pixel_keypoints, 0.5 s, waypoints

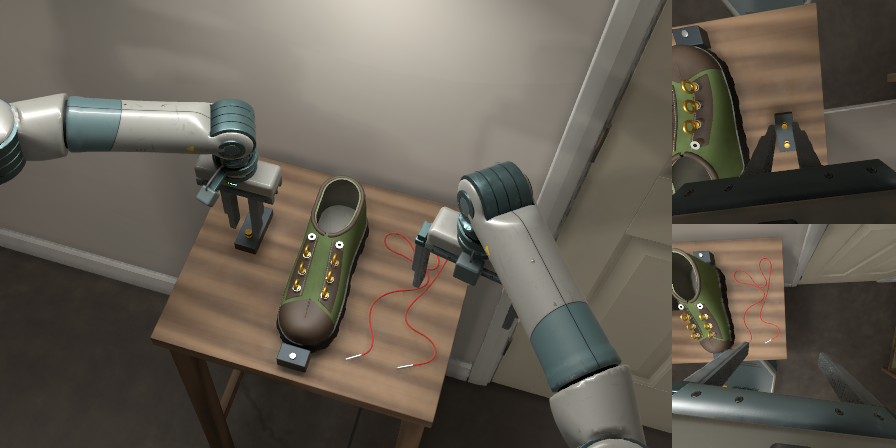R 182 105 1173, -1 53 85, 88 40 -24, 128. L -155 -3 1419, -1 52 85, -95 -26 15, 30. Base. Camera 1279, 1 -53 -85

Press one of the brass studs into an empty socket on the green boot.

R639546500579576500674642500 L406450518 B500500500
